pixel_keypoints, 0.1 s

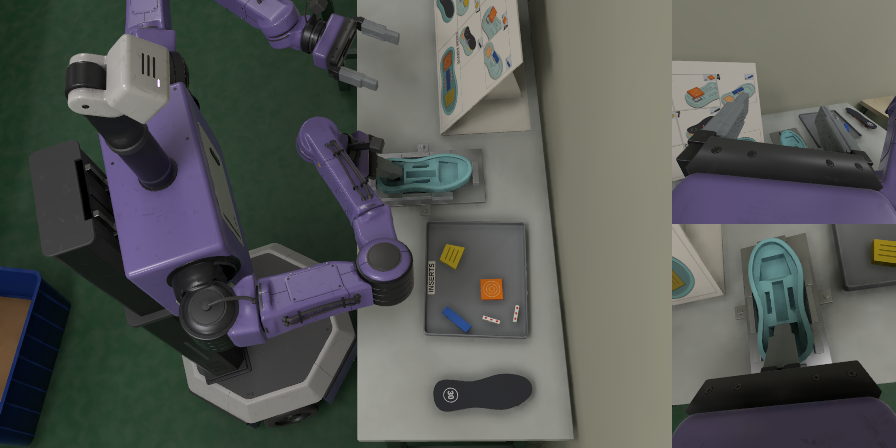R 121 -109 1581, 75 25 61, -1 93 -37, 0. L 87 -306 1410, 91 37 -17, -40 88 -25, 94. Base. Camera 2267, -13 -38 -92

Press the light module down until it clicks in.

R516399508557420509557432509 L489223501535292501558217501 B500500500
